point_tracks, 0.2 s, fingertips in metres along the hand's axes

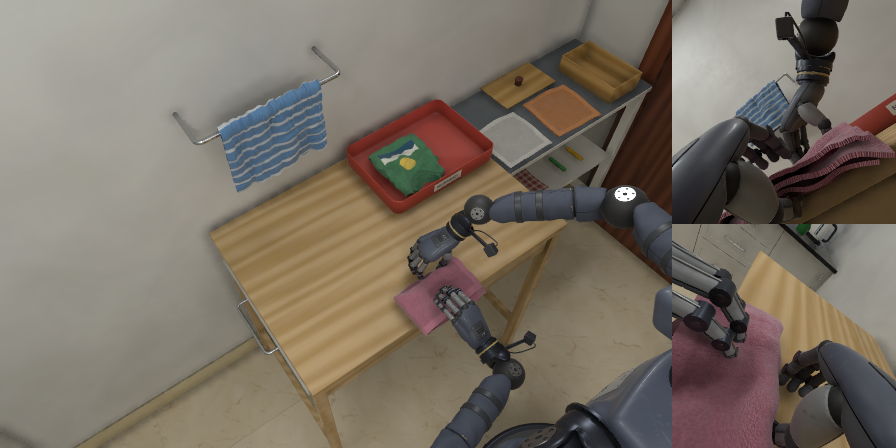R 246 123 1437, -4 61 79, -93 26 -25, 39, tips 15 19 124, 21 74 125, 4 74 125, -13 75 122, -28 77 110. L 286 193 1378, -49 -34 80, 31 79 52, 43, tips 16 -22 123, 21 -78 125, 4 -83 125, -13 -81 122, -28 -83 109. Base. Camera 2099, -8 -58 -81
0: (437.0, 243.2, 1.343)
1: (438.6, 266.8, 1.445)
2: (418.5, 273.1, 1.430)
3 thumb: (0.015, 0.019, 0.124)
4 index: (0.021, 0.074, 0.125)
5 middle: (0.004, 0.074, 0.125)
6 ring: (-0.013, 0.075, 0.122)
7 little: (-0.028, 0.077, 0.110)
10: (482.1, 322.4, 1.281)
11: (451.1, 308.3, 1.394)
12: (446.0, 290.3, 1.361)
13 thumb: (0.016, -0.022, 0.123)
14 index: (0.021, -0.078, 0.125)
15 middle: (0.004, -0.083, 0.125)
16 ring: (-0.013, -0.081, 0.122)
17 little: (-0.028, -0.083, 0.109)
base: (0.000, 0.000, 0.000)

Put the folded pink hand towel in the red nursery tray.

0: (437.1, 243.2, 1.343)
1: (438.7, 266.8, 1.445)
2: (418.5, 273.1, 1.430)
4 index: (0.021, 0.073, 0.125)
7 little: (-0.028, 0.076, 0.110)
10: (482.5, 322.1, 1.278)
11: (451.3, 308.1, 1.391)
12: (446.1, 289.7, 1.357)
13 thumb: (0.015, -0.019, 0.124)
14 index: (0.021, -0.075, 0.125)
15 middle: (0.004, -0.078, 0.125)
16 ring: (-0.013, -0.076, 0.122)
17 little: (-0.028, -0.079, 0.109)
